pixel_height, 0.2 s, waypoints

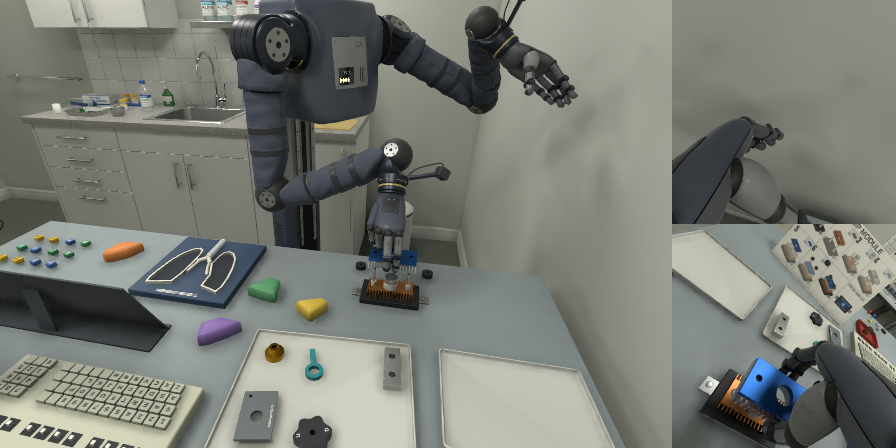R 122 431 664, 0 100 1, -21 1 -98, 51, tips 15 13 124, 23 79 125, 6 79 125, -10 42 56, -22 41 51. L 462 116 830, 13 66 -74, -95 -13 -29, 96, tips 15 12 123, 21 -106 124, 4 -106 125, -13 -107 122, -28 -104 102. Base. Camera 535, 0 46 89, 100 0 0

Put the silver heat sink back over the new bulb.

R392258103499499500485t501518497i499491499m501491498r500500500l500500500 L549092420 B500500500
